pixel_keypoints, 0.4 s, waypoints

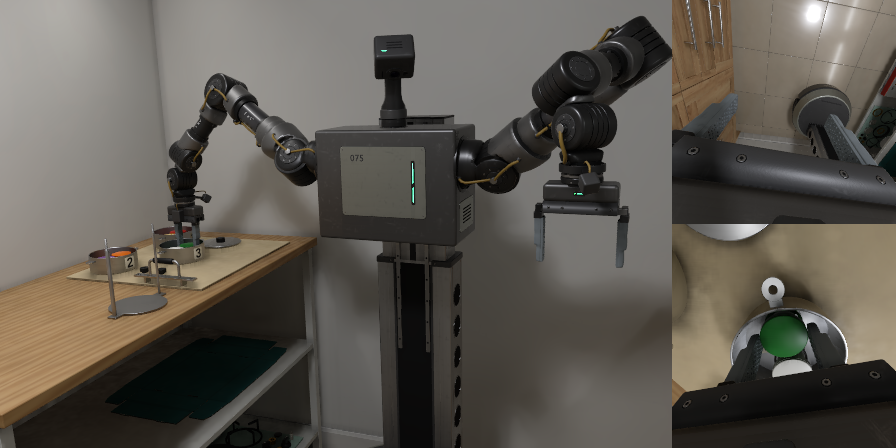R -469 61 2051, 5 98 20, 87 6 -49, 57. L 394 52 1047, 4 98 21, -89 -5 45, 110. Base. Camera 1368, -4 -98 -21

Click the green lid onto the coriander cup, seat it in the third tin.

R349473500342526502364529498 L743437500 B500500500
